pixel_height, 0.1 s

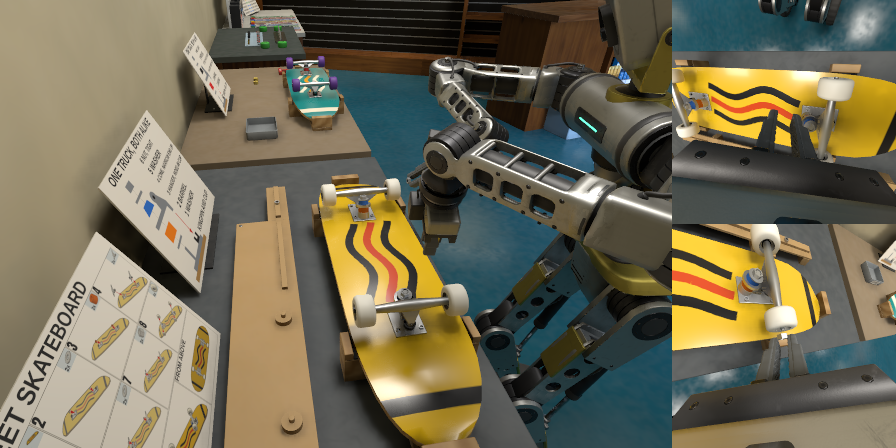R 186 487 922, -62 68 38, -14 -58 80, 12. L 157 440 599, 1 95 30, -5 30 -95, 19. Base. Camera 645, 0 56 83, 100 1 0

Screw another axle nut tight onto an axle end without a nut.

R413179153500500500488 L428242205 B500500500
